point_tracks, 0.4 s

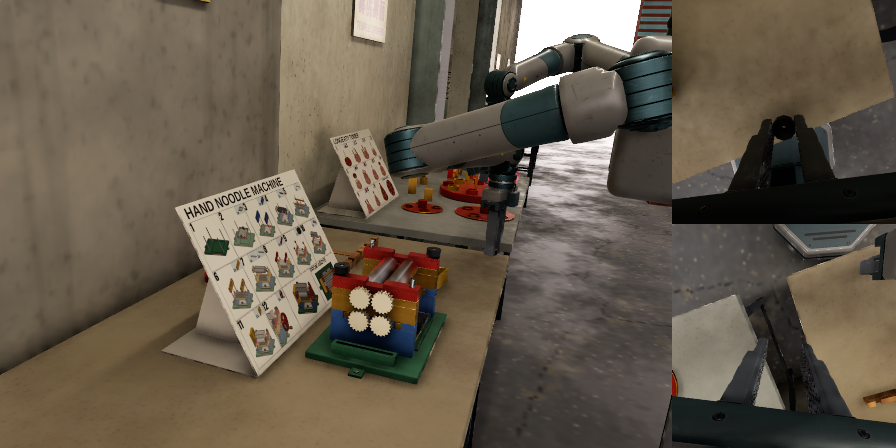R 440 -135 1563, -5 96 27, -75 14 -65, 40. L 406 65 1412, -5 96 27, 59 -19 78, 26. Base. Camera 483, 5 -96 -27
0: (493.3, 133.9, 1.531)
1: (493.8, 175.1, 1.582)
2: (482.0, 176.9, 1.543)
10: (497.5, 203.4, 1.379)
11: (494.7, 246.2, 1.430)
12: (488.2, 250.3, 1.393)
base: (0.000, 0.000, 0.000)

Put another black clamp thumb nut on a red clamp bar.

0: (493.3, 133.9, 1.530)
1: (493.9, 175.0, 1.582)
2: (482.0, 176.8, 1.543)
10: (503.4, 158.8, 1.349)
11: (498.5, 205.1, 1.389)
12: (495.7, 206.4, 1.373)
